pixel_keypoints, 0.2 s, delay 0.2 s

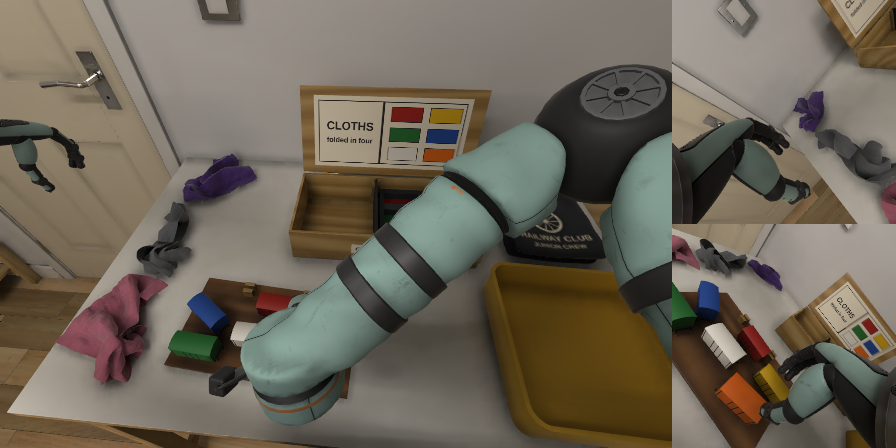R -45 166 459, 2 69 73, -1 -73 69, 43, tips 13 12 104, 18 67 105, 3 67 105. L -460 -86 527, 1 69 73, -16 72 -68, 50, tips 13 -8 105, 18 -70 106, 4 -70 105. Base. Head 5 38. Camera 564, -1 -68 -73

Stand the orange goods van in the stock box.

R457630553463720542467655545t500500500i500500500m500501500 L173320500t500499500i500500500m500500500 B500500500
